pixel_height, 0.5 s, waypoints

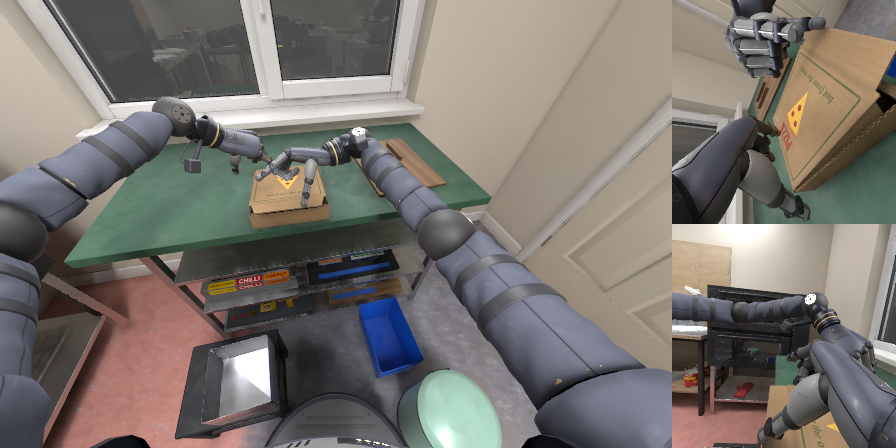R -125 318 421, -51 63 -58, -82 -56 12, 71, tips 15 -12 123, 15 104 124, 6 44 74, -10 40 66, -21 39 59. L -227 350 563, -4 89 45, -98 5 -19, 72, tips 15 12 123, 15 -106 124, 6 -44 74, -10 -40 66, -22 -39 60. Base. Head 0 46. Camera 444, 0 72 70, 100 0 0

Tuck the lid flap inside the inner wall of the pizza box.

R281189126500500500501t500500500i500502500m500500500r500500500l501500500 L282153089505500506500t500500500i500500500m500500500r500500500l500500500 B500500500
